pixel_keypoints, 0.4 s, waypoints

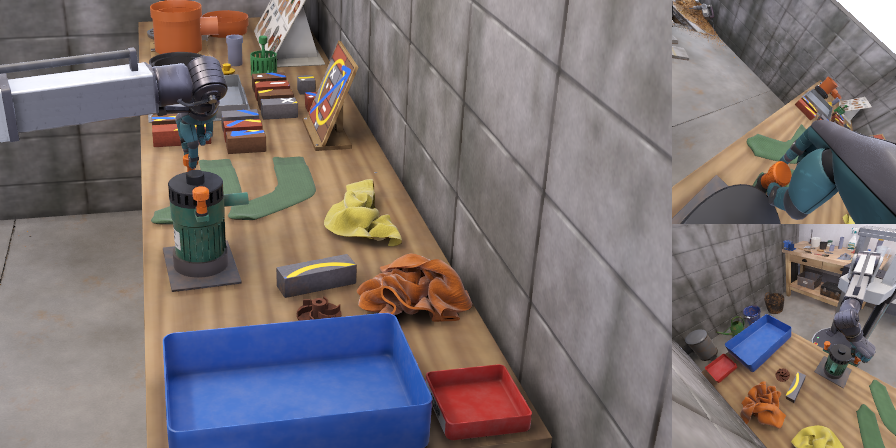R -298 -135 1940, -2 89 46, -35 -44 83, 10, tips 15 27 122, 15 68 123, 6 36 87, -8 31 78, -18 32 70. Base. Camera 990, 1 -89 -46

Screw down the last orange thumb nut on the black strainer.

R351317500353403502356398498t502522493i503480495m500497493r500498493l503499493 B500500500
